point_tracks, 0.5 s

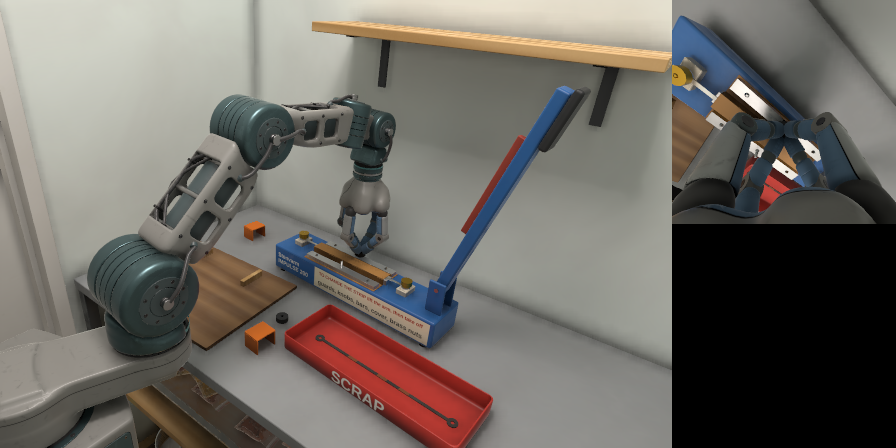R 54 47 1010, -6 89 44, 76 33 -56, 6, tips 0 -12 154, 13 0 154, 0 12 154, -12 0 154. Base. Camera 587, 6 -90 -44
0: (364.6, 193.7, 0.956)
1: (355.2, 242.4, 1.017)
2: (364.4, 246.6, 1.002)
3: (0.000, -0.012, 0.154)
4: (0.013, 0.000, 0.154)
5: (0.000, 0.012, 0.154)
6: (-0.012, 0.000, 0.154)
base: (0.000, 0.000, 0.000)

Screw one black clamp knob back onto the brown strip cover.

0: (364.7, 194.2, 0.957)
1: (360.5, 242.8, 1.019)
2: (358.9, 247.0, 1.002)
3: (0.000, -0.001, 0.147)
4: (-0.009, 0.000, 0.141)
5: (0.000, -0.008, 0.141)
6: (0.010, 0.000, 0.140)
